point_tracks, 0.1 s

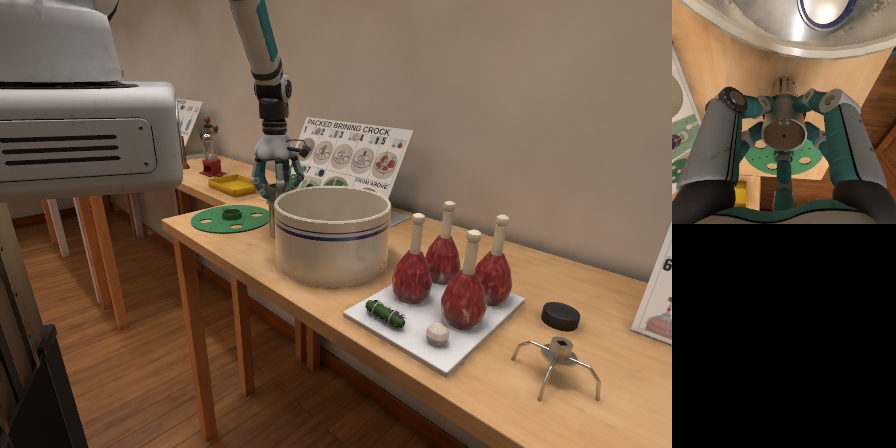R -150 -81 997, -1 93 36, -100 -2 2, 41, tips 0 -29 146, 28 -8 145, 17 23 145, -17 23 145, -27 -8 145. Base. Camera 1269, 2 -93 -36
0: (274.5, 144.3, 0.954)
1: (288.3, 191.7, 0.996)
2: (264.5, 191.2, 0.998)
3: (0.000, -0.029, 0.146)
4: (0.028, -0.008, 0.145)
5: (0.017, 0.023, 0.145)
6: (-0.017, 0.023, 0.145)
7: (-0.027, -0.008, 0.145)
base: (0.000, 0.000, 0.000)

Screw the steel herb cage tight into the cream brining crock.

0: (274.1, 133.1, 0.945)
1: (285.2, 181.3, 0.988)
2: (267.0, 181.0, 0.988)
3: (0.000, -0.018, 0.141)
4: (0.012, -0.004, 0.138)
5: (0.008, 0.011, 0.139)
6: (-0.008, 0.011, 0.139)
7: (-0.013, -0.004, 0.139)
